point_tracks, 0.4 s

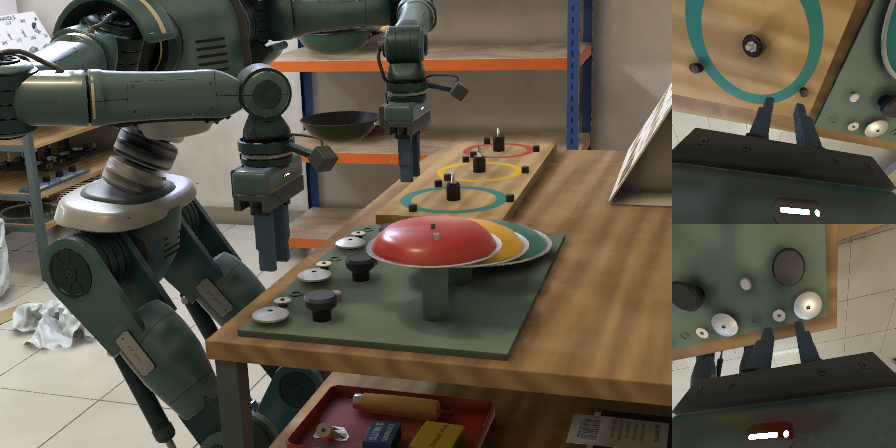R -77 41 1261, 5 96 27, -35 28 -90, 30. L 123 -86 1664, 6 96 28, -34 28 -90, 29. Base. Camera 461, -6 -96 -28
0: (266.7, 162.2, 1.228)
1: (281.3, 249.5, 1.283)
2: (265.3, 261.7, 1.238)
10: (406.3, 99.1, 1.630)
11: (404.9, 174.5, 1.641)
12: (413.2, 167.6, 1.686)
base: (0.000, 0.000, 0.000)

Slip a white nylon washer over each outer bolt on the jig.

0: (270.7, 174.4, 1.237)
1: (285.0, 260.6, 1.292)
2: (269.5, 273.1, 1.247)
10: (369.8, 117.8, 1.545)
11: (368.4, 197.2, 1.555)
12: (378.2, 189.4, 1.600)
